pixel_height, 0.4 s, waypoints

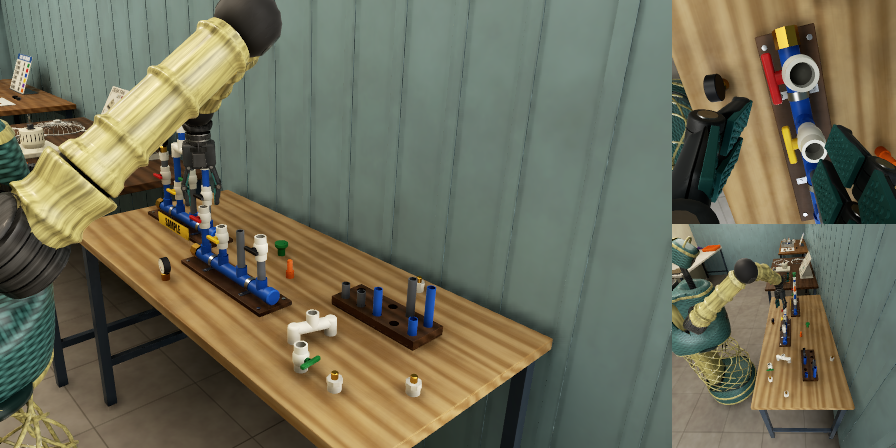R -339 496 1441, 0 100 1, 98 -1 21, 60. Base. Camera 720, 1 36 93, 100 -3 0

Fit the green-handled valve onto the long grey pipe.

R207223202499517501500 B500500500
